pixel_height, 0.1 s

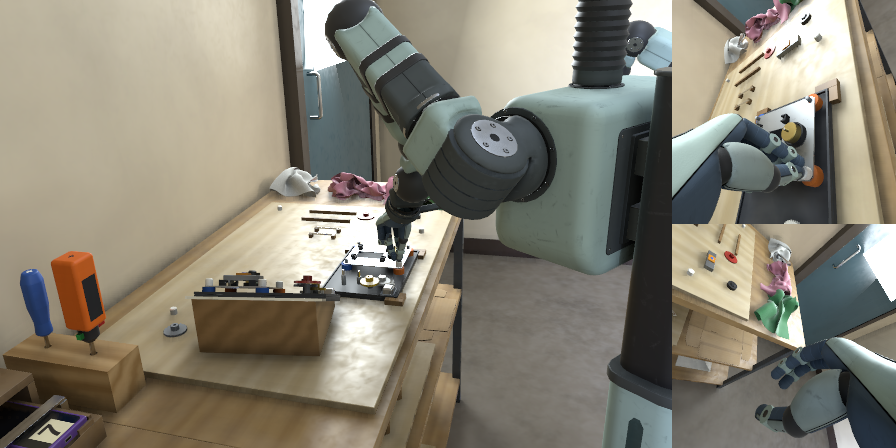R 483 325 1292, 0 100 1, -59 -1 81, 27, tips 12 19 104, 20 60 106, 5 59 106, -8 34 55. L 96 469 1069, 1 100 -1, 37 -1 -93, 0, tips 12 -36 105, 20 -42 106, 6 -43 105, -8 -34 52. Base. Camera 527, -2 35 94, 100 6 0

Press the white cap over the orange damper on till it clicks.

R558147202500500500499t500500500m500500500r500500500 L397259048499500500500t501493497i499504498m499503499r500499498 B500500500
